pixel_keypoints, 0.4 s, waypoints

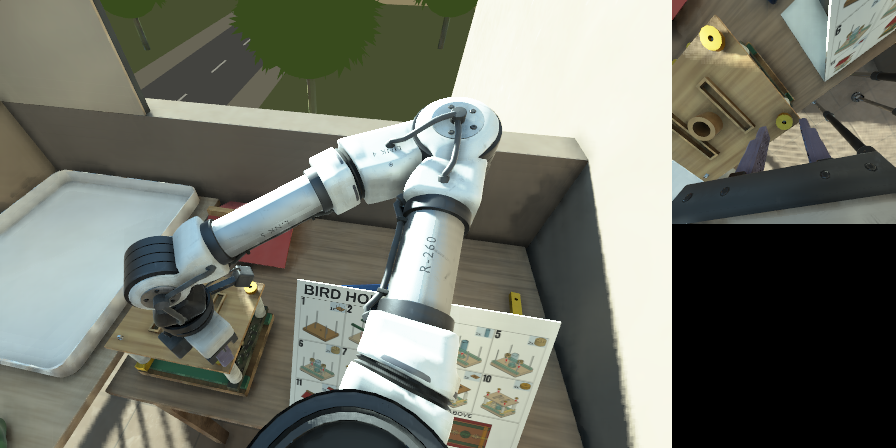R -200 206 514, 0 68 74, 81 43 -40, 42. Base. Camera 718, 0 -68 -73

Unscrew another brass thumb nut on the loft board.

R362650549372680540396712542 B500500500
